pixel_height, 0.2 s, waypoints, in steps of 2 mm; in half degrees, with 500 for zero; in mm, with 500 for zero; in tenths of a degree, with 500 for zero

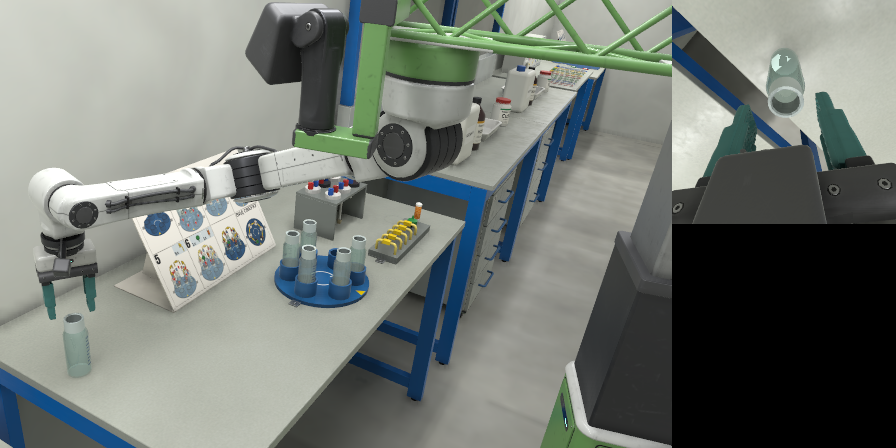R -427 632 891, 0 100 0, 85 0 52, 56. Base. Camera 1583, 4 42 90, 100 -10 0

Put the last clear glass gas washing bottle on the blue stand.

R073317463500500500472 B500500500
